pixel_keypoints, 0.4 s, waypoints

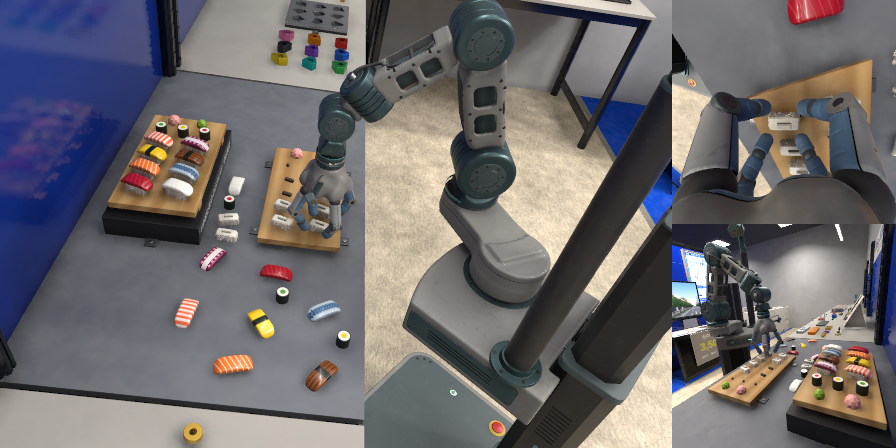R -34 -7 1197, -14 73 67, -42 -66 63, 53, tips 0 -36 157, 36 0 157, 0 36 157, -36 0 157. Base. Camera 1660, 13 -73 -67

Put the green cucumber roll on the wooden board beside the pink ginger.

R461487390463574395450536400t500500500i500500500m500500500r500500500 B500500500
